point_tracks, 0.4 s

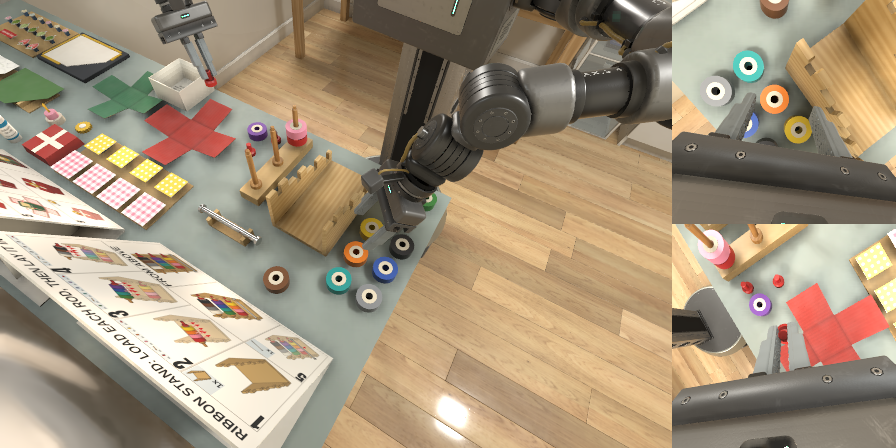R -284 -336 739, 26 78 57, -77 52 -36, 11. L 55 4 613, -48 53 70, -16 -84 52, 66. Camera 1437, 3 -53 -84
0: (177.7, 8.6, 0.671)
1: (212.7, 68.4, 0.744)
2: (200.1, 73.3, 0.733)
10: (406.0, 185.7, 0.528)
11: (360.2, 206.2, 0.635)
12: (369.8, 245.9, 0.590)

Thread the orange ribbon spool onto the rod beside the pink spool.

0: (177.5, 8.8, 0.671)
1: (210.4, 69.3, 0.743)
2: (202.2, 72.6, 0.736)
10: (395.6, 203.3, 0.550)
11: (353.0, 220.9, 0.657)
12: (362.2, 260.0, 0.612)
